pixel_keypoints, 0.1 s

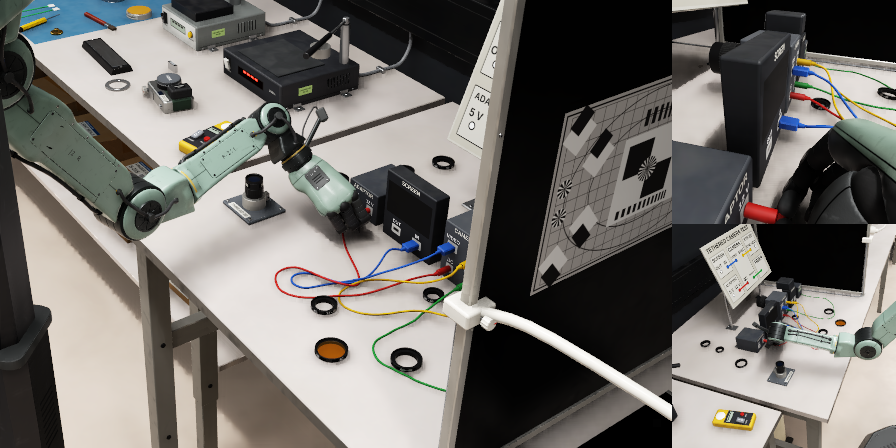R 39 -7 1979, 39 60 71, 52 49 -70, 0, tips 22 45 129, 26 66 131, 8 52 86, -13 48 76. Base. Camera 1098, 5 -83 -55

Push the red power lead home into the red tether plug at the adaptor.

R495437500516488500521496500t502518489i503482488m500500496r500500497 B500500500
